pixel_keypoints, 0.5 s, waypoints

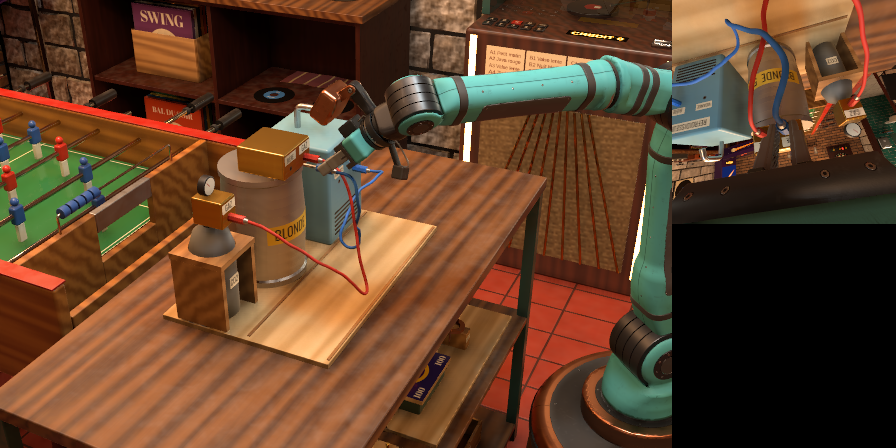R -14 -108 1662, -65 41 64, -45 46 -76, 15. Camera 1029, -2 -87 -50

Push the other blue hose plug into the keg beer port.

R529374504488416501483423507
